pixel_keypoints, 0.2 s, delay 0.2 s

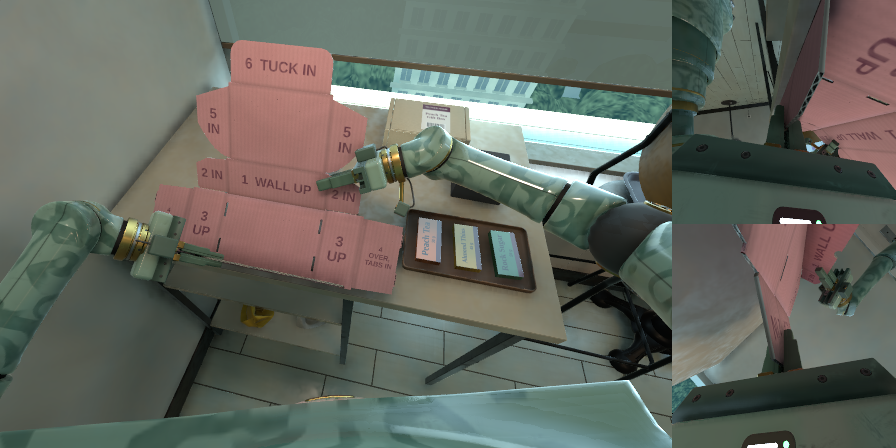R -23 -79 582, -93 21 29, -19 41 -89, 3. L -228 67 563, 76 30 58, 20 -95 23, 3. Base. Camera 583, 0 -57 -82

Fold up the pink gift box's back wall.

R545420484487440490484446501 L330485575391529545386541537 B500500500
